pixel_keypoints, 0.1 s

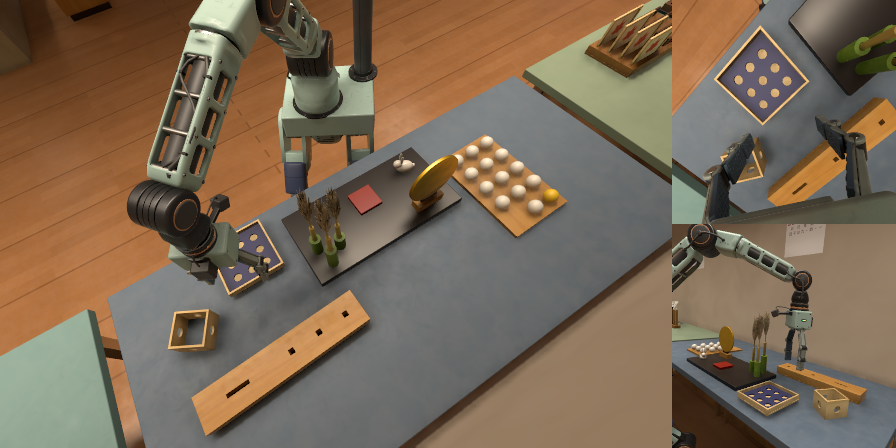R -209 109 686, 8 47 88, 100 -8 -4, 104. Base. Camera 772, -8 -47 -88

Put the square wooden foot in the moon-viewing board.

R378543500372579500429572500 B511485500
